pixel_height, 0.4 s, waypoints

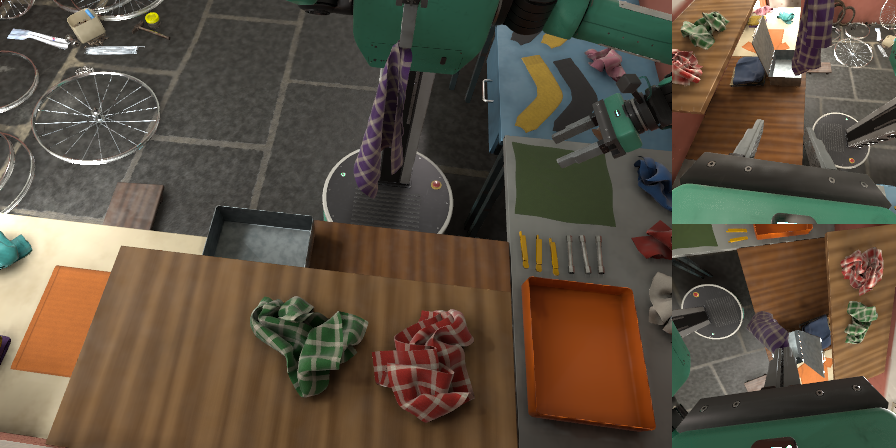R 112 547 640, -3 96 -26, -15 -26 -95, 1. L 429 734 550, -72 69 -3, 14 18 97, 59. Base. Camera 1277, -1 88 47, 100 1 0

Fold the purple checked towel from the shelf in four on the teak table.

R404047710499500500499 L557154523500498500500 B500500500
